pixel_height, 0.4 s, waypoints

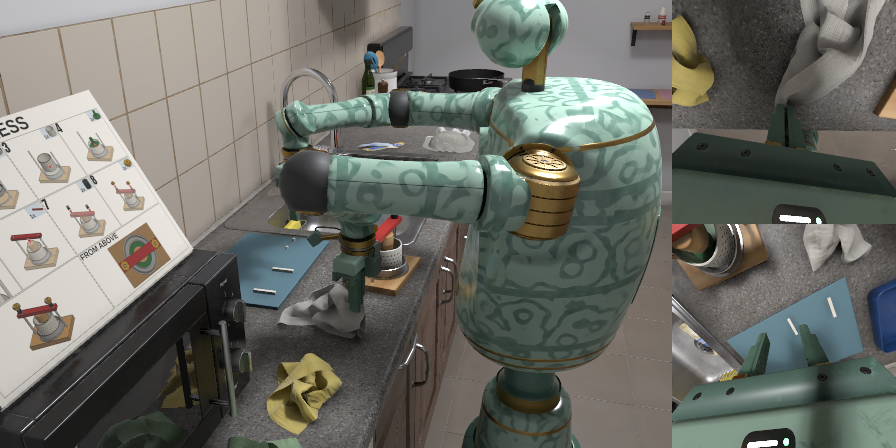R -99 550 1377, 1 100 0, -55 0 -84, 43. L 17 643 1108, -3 100 2, 49 0 87, 2. Base. Camera 726, -1 39 92, 100 4 0

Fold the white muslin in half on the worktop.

R301210175 L373328036499500498498 B500500500
